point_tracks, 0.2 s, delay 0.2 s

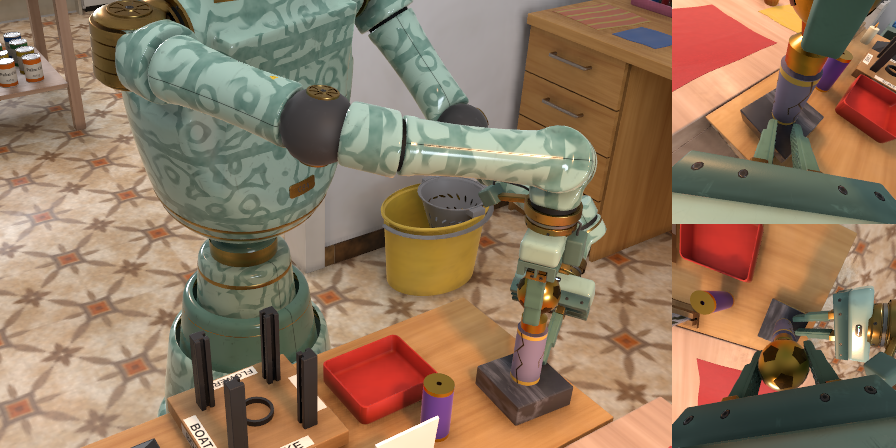R 265 103 1095, 0 85 52, 43 -47 77, 54. L 280 181 1182, -37 87 -32, -89 -24 38, 20. Base. Camera 816, 1 -85 -52
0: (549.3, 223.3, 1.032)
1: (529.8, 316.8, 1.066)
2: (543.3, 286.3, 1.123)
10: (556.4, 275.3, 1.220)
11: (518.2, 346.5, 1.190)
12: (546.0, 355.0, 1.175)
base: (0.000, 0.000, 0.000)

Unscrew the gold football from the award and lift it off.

0: (550.4, 223.0, 1.034)
1: (553.0, 314.7, 1.070)
2: (521.8, 288.9, 1.119)
10: (555.1, 279.7, 1.225)
11: (516.8, 351.0, 1.197)
12: (544.4, 359.7, 1.182)
